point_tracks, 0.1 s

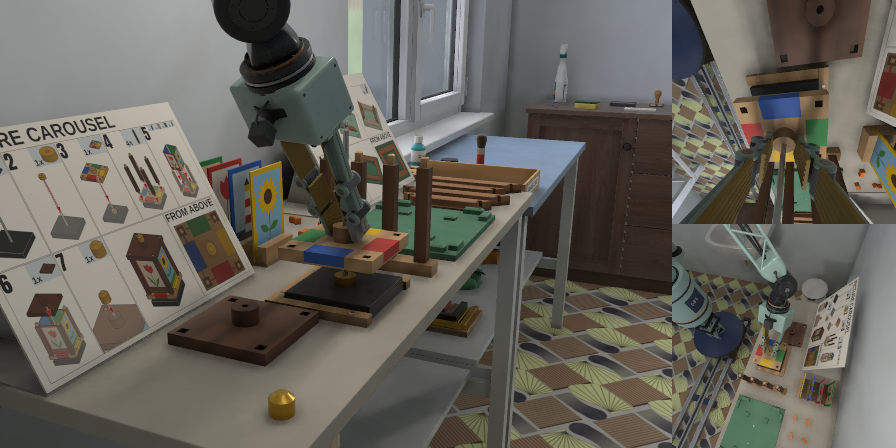R 10 -6 993, 32 74 59, -76 -17 62, 34. Camera 384, 0 -96 -27
0: (313.5, 150.1, 0.922)
1: (357.6, 221.8, 0.976)
2: (327.8, 215.3, 1.010)

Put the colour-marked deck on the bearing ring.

0: (314.2, 166.6, 0.928)
1: (354.1, 236.4, 0.986)
2: (330.8, 230.9, 1.013)
